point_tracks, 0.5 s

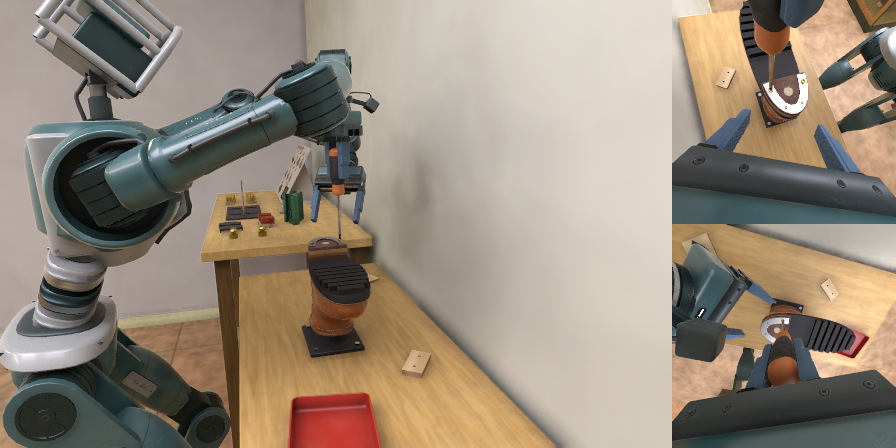R 4 -107 907, 4 98 21, 62 14 -77, 27. L -2 -16 997, -14 93 -35, -95 -4 30, 90. Base. Camera 469, -3 -97 -23
0: (334.4, 111.6, 0.881)
1: (329.9, 170.8, 0.925)
2: (344.1, 172.0, 0.889)
10: (341.3, 169.2, 1.038)
11: (311.4, 215.2, 1.013)
12: (357.3, 216.7, 0.980)
base: (0.000, 0.000, 0.000)

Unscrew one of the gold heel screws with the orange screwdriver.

0: (335.4, 109.6, 0.880)
1: (335.9, 169.2, 0.915)
2: (338.5, 170.0, 0.896)
10: (341.5, 169.4, 1.039)
11: (311.5, 215.3, 1.014)
12: (357.4, 216.8, 0.980)
